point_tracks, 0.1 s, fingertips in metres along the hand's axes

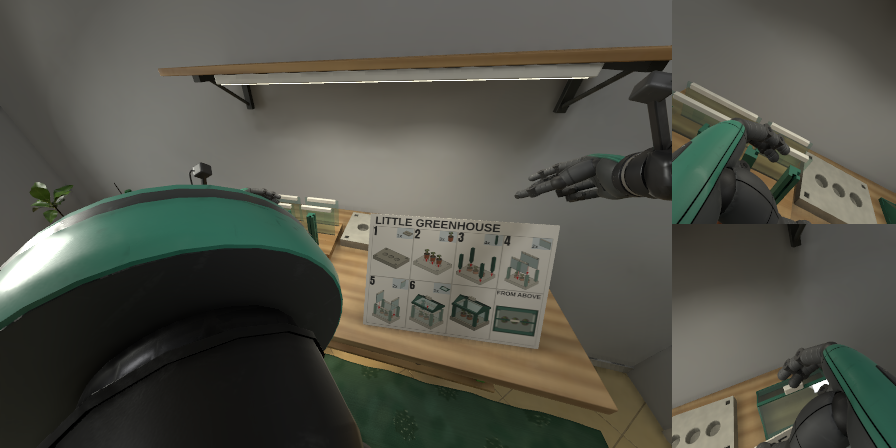R 383 -73 439, -45 21 87, 77 -40 49, 66, tips 15 6 124, 24 87 126, 6 87 125, -10 40 66, -22 39 60. L -165 -48 612, 89 21 41, 23 56 -79, 70, tips 15 -5 125, 24 -89 126, 6 -90 125, -10 -40 66, -22 -39 60. Base. Head 60 35. Camera 587, -4 -80 -60
0: (627.7, 156.8, 0.334)
1: (522.9, 192.9, 0.417)
2: (537.9, 179.1, 0.460)
3 thumb: (0.015, 0.006, 0.124)
4 index: (0.024, 0.087, 0.126)
5 middle: (0.006, 0.087, 0.125)
6 ring: (-0.010, 0.040, 0.066)
7 little: (-0.022, 0.039, 0.060)
10: (227.0, 193.7, 0.563)
11: (275.0, 214.1, 0.576)
12: (274.4, 197.6, 0.647)
13 thumb: (0.015, -0.005, 0.125)
14 index: (0.024, -0.089, 0.126)
15 middle: (0.006, -0.090, 0.125)
16 ring: (-0.010, -0.040, 0.066)
17 little: (-0.022, -0.039, 0.060)
base: (0.000, 0.000, 0.000)
head: (1.040, 0.618)

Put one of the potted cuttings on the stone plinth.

0: (627.8, 156.8, 0.334)
1: (522.9, 192.9, 0.417)
2: (538.0, 179.1, 0.460)
4 index: (0.023, 0.088, 0.126)
6 ring: (-0.010, 0.041, 0.066)
7 little: (-0.021, 0.039, 0.060)
10: (214.5, 202.1, 0.580)
11: (261.5, 222.7, 0.602)
12: (260.7, 206.1, 0.672)
13 thumb: (0.015, -0.004, 0.125)
17 little: (-0.021, -0.039, 0.060)
head: (1.039, 0.618)
